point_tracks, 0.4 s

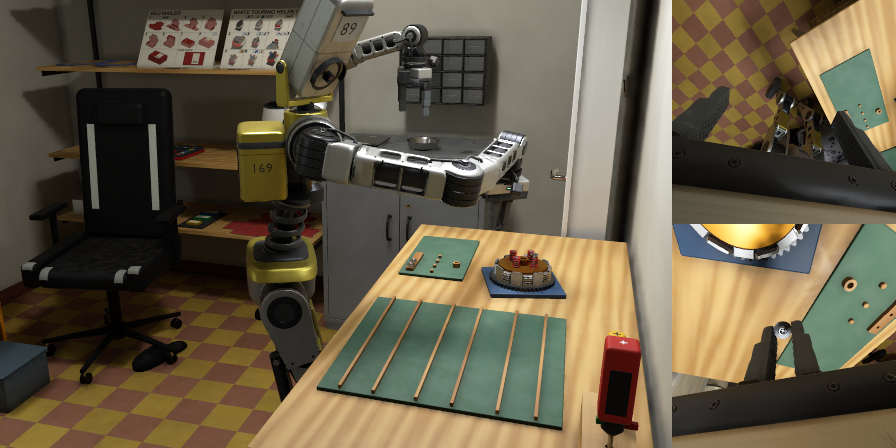R 404 -3 1720, -5 88 47, -95 10 -28, 17. L 226 -333 2004, 1 95 30, 46 26 -85, 110. Base. Camera 640, -1 -95 -30
0: (504.3, 178.3, 1.664)
1: (503.0, 221.2, 1.726)
2: (489.8, 222.7, 1.715)
10: (413.4, 66.6, 1.967)
11: (425.2, 111.5, 1.948)
12: (400.5, 106.1, 2.059)
base: (0.000, 0.000, 0.000)

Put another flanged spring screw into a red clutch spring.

0: (526.3, 185.0, 1.617)
1: (529.5, 233.7, 1.650)
2: (519.7, 234.9, 1.642)
10: (413.4, 66.6, 1.967)
11: (425.2, 111.5, 1.948)
12: (400.5, 106.0, 2.059)
